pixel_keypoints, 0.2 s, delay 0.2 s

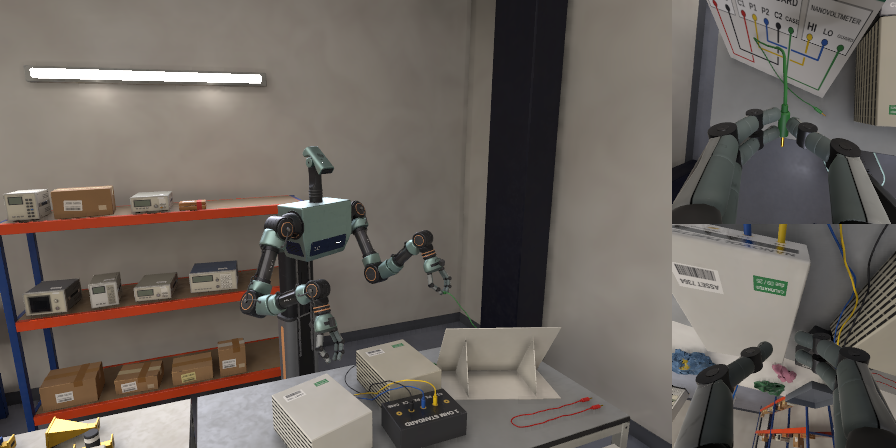R -12 455 1366, 22 96 -17, 70 -3 71, 24, tips 0 -21 145, 12 20 146, -12 20 146. L 455 283 1706, 34 93 -10, -90 29 -32, 5, tips 0 11 145, 12 -11 146, -12 -12 146. Base. Camera 939, -2 -98 -19

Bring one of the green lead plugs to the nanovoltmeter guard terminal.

R488644500491700500500694500t500500500i500500500m500500500 L592537497607574492608572486t500477487i500519491m500519491 B500500500
